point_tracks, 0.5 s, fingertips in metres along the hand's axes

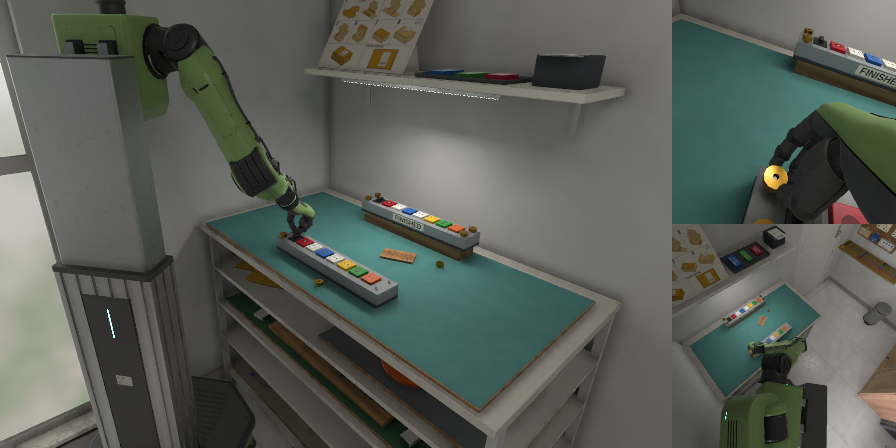R -130 19 1441, -20 80 57, 83 -17 53, 5, tips 9 36 121, 26 62 127, 4 50 122, -10 43 55. Base. Camera 1483, 1 -92 -40
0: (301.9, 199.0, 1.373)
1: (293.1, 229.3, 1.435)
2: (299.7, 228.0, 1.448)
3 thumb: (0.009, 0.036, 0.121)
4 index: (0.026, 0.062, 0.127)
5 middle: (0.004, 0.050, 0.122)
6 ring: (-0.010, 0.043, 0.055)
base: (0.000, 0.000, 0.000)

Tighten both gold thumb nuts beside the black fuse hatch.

0: (302.4, 199.3, 1.372)
1: (294.0, 229.4, 1.435)
2: (299.3, 228.4, 1.446)
3 thumb: (0.025, 0.064, 0.107)
4 index: (0.019, 0.031, 0.112)
5 middle: (0.005, 0.042, 0.118)
6 ring: (-0.010, 0.042, 0.056)
base: (0.000, 0.000, 0.001)
